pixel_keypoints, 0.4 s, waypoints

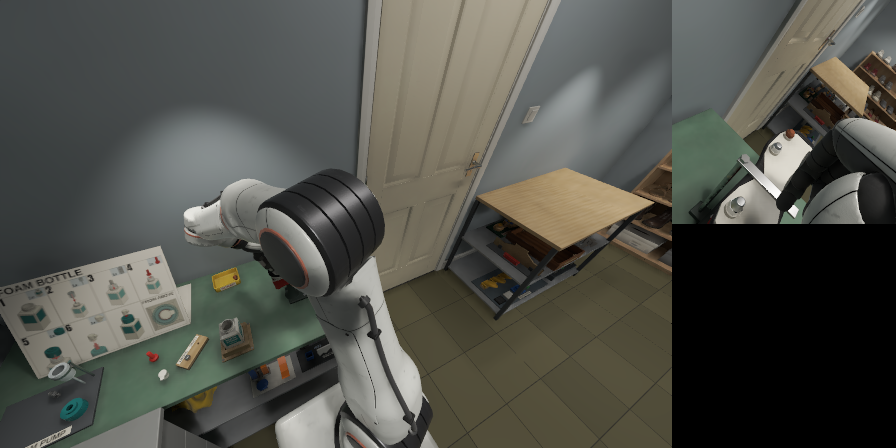R -185 125 779, 6 74 67, 80 -44 42, 19, tips 22 38 177, 21 95 178, 9 62 105, -14 57 94, -30 56 84. Base. Camera 835, 0 -76 -65

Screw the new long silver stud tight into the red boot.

R436525514442566514445556517t500507500i501490500m500501499r500500499l500500500 B500500500
